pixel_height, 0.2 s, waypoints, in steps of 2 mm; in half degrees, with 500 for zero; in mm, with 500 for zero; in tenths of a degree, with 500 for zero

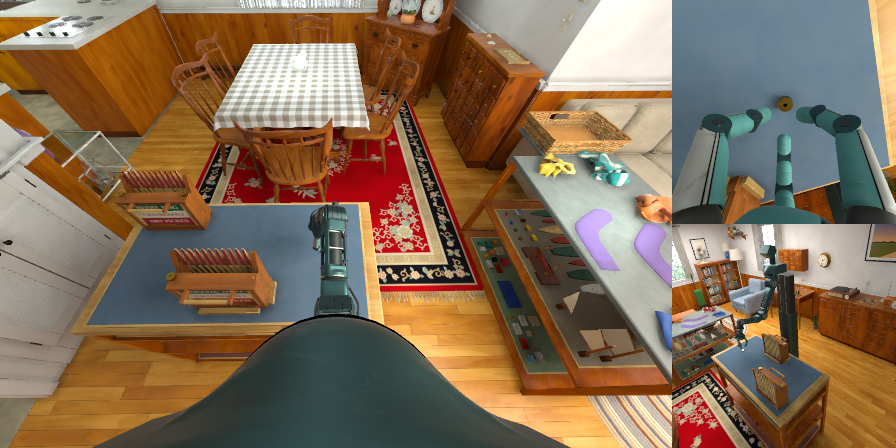R -44 755 468, 1 100 0, 54 0 -84, 35, tips 0 -26 152, 22 13 152, -22 13 153. Base. Camera 1692, 0 81 59, 100 0 0

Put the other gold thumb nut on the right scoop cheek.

R325244460500504501501t500500500i500500500m500500500 B500500500
